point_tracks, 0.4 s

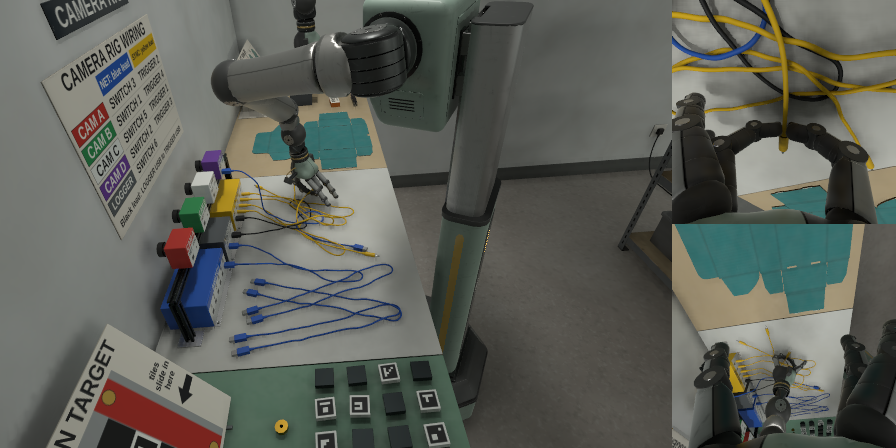R -88 -513 1391, 5 79 61, 100 -3 -5, 126, tips 0 -76 145, 23 102 129, 0 74 147, -23 102 129. L -86 -102 1376, 19 74 64, -81 -26 53, 2, tips 0 11 128, 23 -90 139, 0 -9 130, -23 -90 139. Base. Camera 791, -5 -78 -62
0: (306.2, 38.1, 1.317)
1: (288.7, 76.1, 1.395)
2: (330.6, 74.1, 1.387)
3: (0.000, -0.076, 0.145)
4: (0.023, 0.102, 0.129)
5: (0.000, 0.074, 0.147)
6: (-0.023, 0.102, 0.129)
10: (301.4, 164.0, 1.298)
11: (307.4, 192.6, 1.381)
12: (312.4, 194.0, 1.370)
13: (0.000, 0.011, 0.128)
14: (0.023, -0.090, 0.139)
15: (0.000, -0.009, 0.130)
16: (-0.023, -0.090, 0.139)
base: (0.000, 0.000, 0.000)

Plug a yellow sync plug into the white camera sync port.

4: (0.023, 0.103, 0.129)
6: (-0.023, 0.103, 0.129)
10: (305.3, 161.2, 1.264)
11: (309.4, 191.3, 1.346)
12: (314.9, 191.9, 1.339)
13: (0.000, 0.007, 0.126)
14: (0.023, -0.079, 0.144)
15: (0.000, -0.001, 0.126)
16: (-0.023, -0.079, 0.144)
base: (0.000, 0.000, -0.001)
